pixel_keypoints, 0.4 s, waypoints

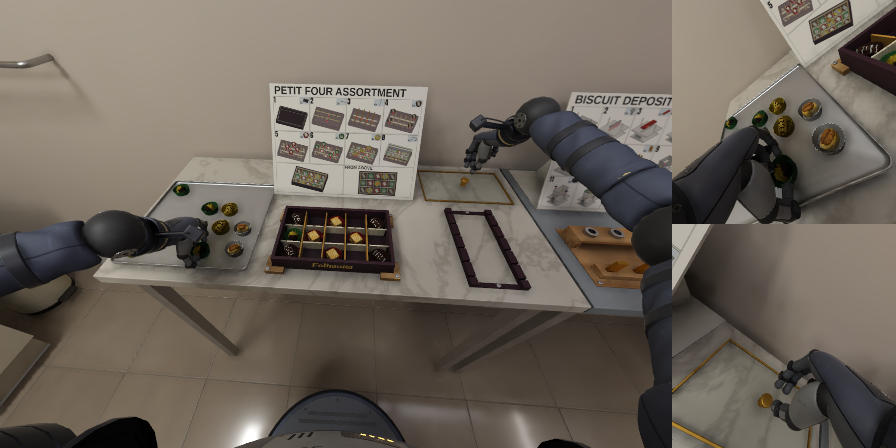R 404 -170 702, 0 67 75, 7 -74 66, 14, tips 15 32 124, 24 62 125, 7 61 125, -10 40 66, -21 39 59. L -328 67 579, -1 67 74, 4 74 -67, 24, tips 16 -20 106, 17 -74 107, 6 -44 72, -10 -40 64, -21 -39 58. Base. Head 2 48. Camera 484, 0 -67 -74

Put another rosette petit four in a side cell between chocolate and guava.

R654355500636417504632409496t500500500i501500500m500500500r500500500l500500500 L338478468361539481366525465t500497499i500504499m500500495r500500495l500499496
